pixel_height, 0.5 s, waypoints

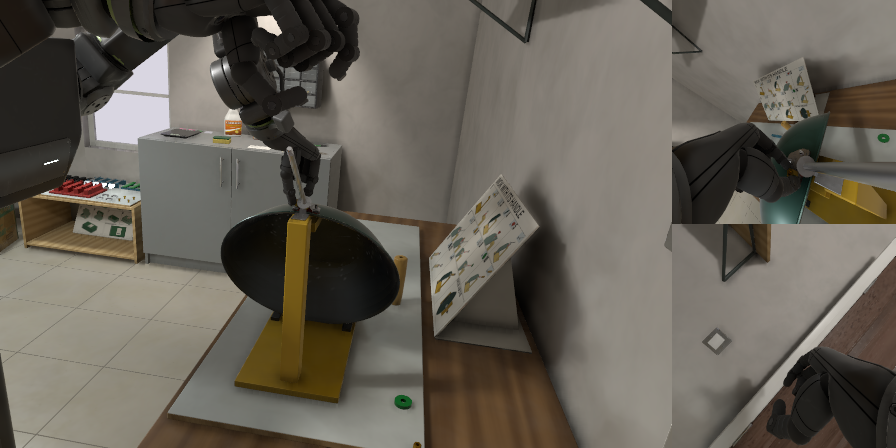R -6 30 354, 63 77 -10, 76 -64 -12, 10, tips 14 23 90, 14 56 92, 5 36 62, -9 34 55, -18 33 50. L -41 222 746, 0 100 -1, -71 0 -71, 4, tips 14 -27 105, 13 -51 105, 5 -37 55, -9 -35 50, -19 -34 45. Base. Camera 538, 3 33 94, 100 -8 0

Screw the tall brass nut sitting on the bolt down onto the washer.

R323093508499500500500t500500500i500500500m500500499r500500500l500500499 L297197315500500500496t499495500i501504500m500501507r500501506l501501505 B500500500
